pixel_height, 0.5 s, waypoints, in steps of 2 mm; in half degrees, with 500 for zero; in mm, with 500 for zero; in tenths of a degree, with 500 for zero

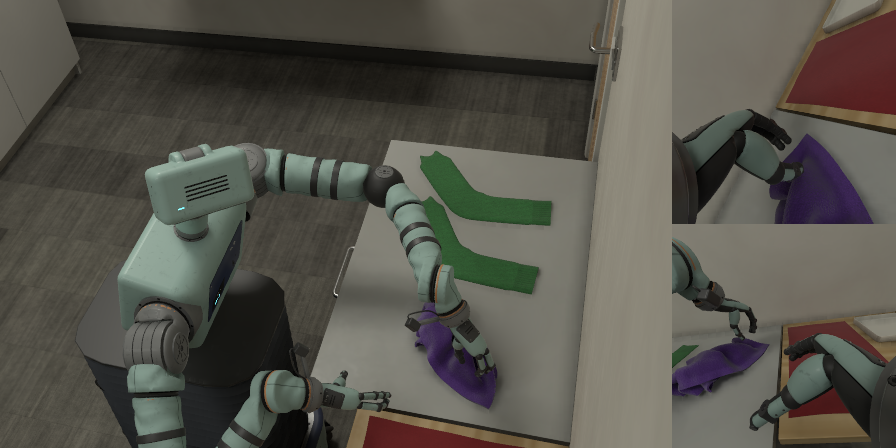R -82 1425 901, 44 61 65, 82 2 -58, 81, tips 13 -10 103, 18 89 104, 3 90 105. L 131 1456 956, -1 100 1, -74 -1 67, 29, tips 13 -19 104, 18 -60 105, 4 -61 105. Base. Camera 2320, -7 73 68, 100 10 0

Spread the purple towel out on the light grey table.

R364385448 L475367430499503499501t500501500i500499500m500500500 B500500500
